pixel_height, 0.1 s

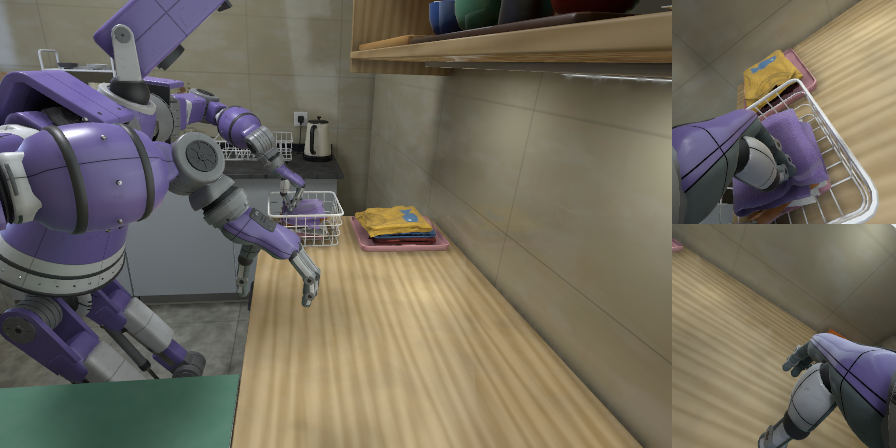R -81 325 512, 0 100 0, 100 0 0, 83, tips 15 -2 124, 21 95 125, 4 96 126, -12 96 122. L -127 423 1139, -10 99 -3, -96 -11 -24, 0, tips 13 -48 122, 21 -46 124, 3 -46 124, -13 -47 121. Base. Camera 528, 1 38 92, 100 -4 0

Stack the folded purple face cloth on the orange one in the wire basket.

R274289203500500500499t500501500i500500500m500500500r500500500 L289203118500500500500t508468479i496521488m503510494r500500500 B500500500
